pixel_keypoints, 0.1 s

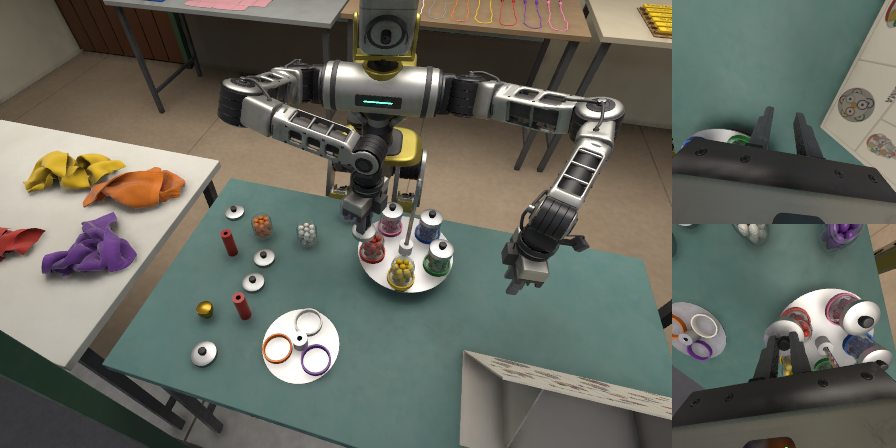R 65 3 874, 1 65 76, 58 -62 53, 16. L 380 126 807, 2 65 76, -20 75 -63, 29. Base. Camera 832, -2 -65 -76

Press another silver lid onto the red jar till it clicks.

R540445510533506512540493507 L694536500 B500500500
